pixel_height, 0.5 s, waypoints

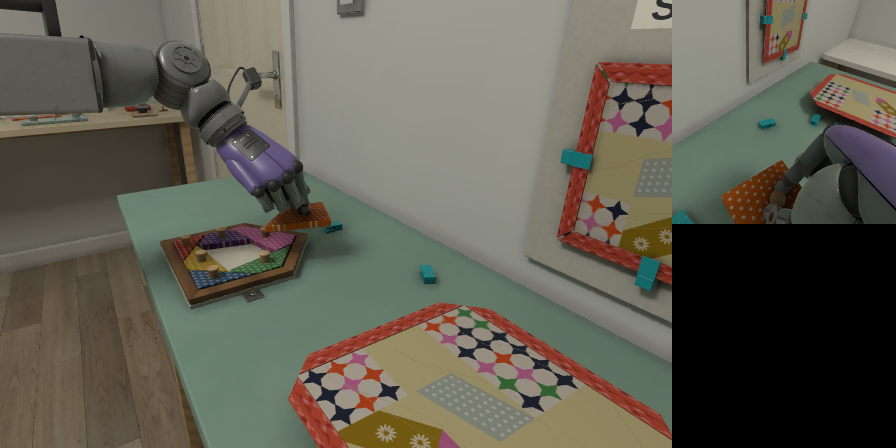R -56 216 572, 30 88 37, 69 7 -72, 0, tips 16 37 122, 16 61 122, 7 33 73, -8 29 66, -17 31 59. Base. Camera 299, 0 40 92, 100 0 0

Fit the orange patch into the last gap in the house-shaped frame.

R258207082501571502501t501508498i501493498m500500501r500500499l501500501 B500500500
